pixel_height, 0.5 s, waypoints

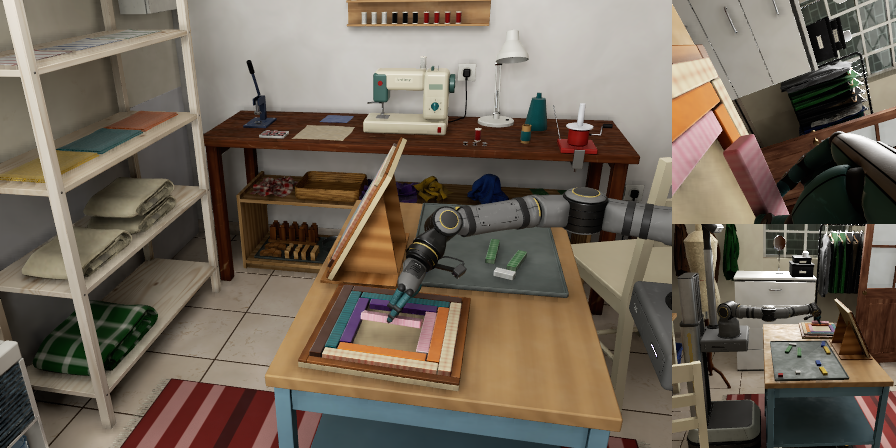R 94 638 1000, -48 87 -14, -32 -32 -89, 10, tips 14 24 104, 14 54 105, 5 38 53. Base. Camera 702, -1 40 92, 100 3 0

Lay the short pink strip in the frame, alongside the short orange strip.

R385327052499493501490t501513497i502487496m500500500 B500500500
